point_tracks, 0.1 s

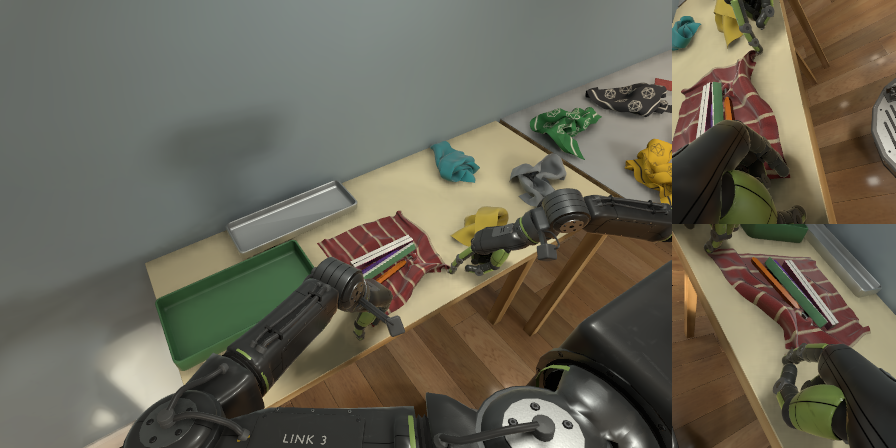R 318 111 870, 2 78 62, -90 -25 34, 0, tips 33 78 95, 29 110 121, 5 40 64, -10 38 59, -22 37 55. L 64 202 785, -9 77 63, -66 43 -62, 18, tips 15 -23 124, 15 -70 125, 6 -43 74, -10 -40 66, -21 -39 60. Base. Camera 1515, -2 -68 -74
0: (494.0, 231.4, 0.796)
1: (486.1, 275.3, 0.867)
2: (476.6, 272.6, 0.874)
3: (0.033, 0.078, 0.095)
4: (0.029, 0.110, 0.121)
5: (0.005, 0.040, 0.064)
6: (-0.010, 0.038, 0.059)
7: (-0.022, 0.037, 0.055)
10: (377.6, 285.0, 0.709)
11: (361.7, 331.9, 0.773)
12: (373.7, 320.4, 0.796)
13: (0.015, -0.023, 0.124)
14: (0.015, -0.070, 0.125)
15: (0.006, -0.043, 0.074)
16: (-0.010, -0.040, 0.066)
17: (-0.021, -0.039, 0.060)
base: (0.000, 0.000, 0.000)

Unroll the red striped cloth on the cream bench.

0: (493.7, 232.0, 0.797)
1: (485.8, 275.8, 0.868)
2: (476.4, 273.1, 0.875)
6: (-0.010, 0.037, 0.059)
10: (377.5, 285.2, 0.710)
11: (361.5, 332.2, 0.773)
12: (373.7, 320.5, 0.797)
13: (0.015, -0.024, 0.124)
14: (0.015, -0.071, 0.125)
16: (-0.010, -0.041, 0.066)
